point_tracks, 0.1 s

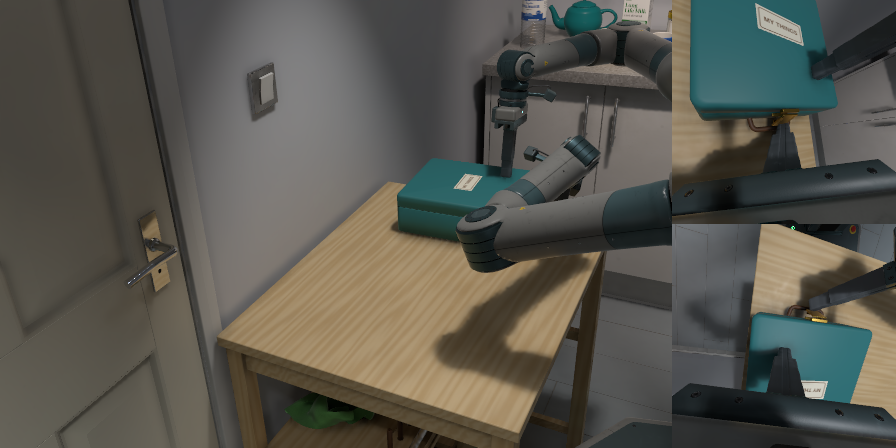R 423 -129 1754, -1 94 33, -46 29 -84, 0. L 486 -41 1686, -3 37 93, 33 -87 36, 0. Base. Camera 858, -7 -88 -47
0: (509.9, 123.1, 1.714)
1: (506.5, 170.1, 1.762)
2: (504.4, 171.9, 1.745)
10: (555.1, 184.3, 1.574)
11: (539.9, 202.1, 1.689)
12: (538.0, 209.3, 1.682)
base: (0.000, 0.000, 0.000)

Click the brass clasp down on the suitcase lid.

0: (509.9, 124.4, 1.716)
1: (506.6, 171.3, 1.764)
2: (504.4, 173.3, 1.747)
10: (551.6, 184.4, 1.578)
11: (536.7, 202.0, 1.693)
12: (534.7, 209.6, 1.686)
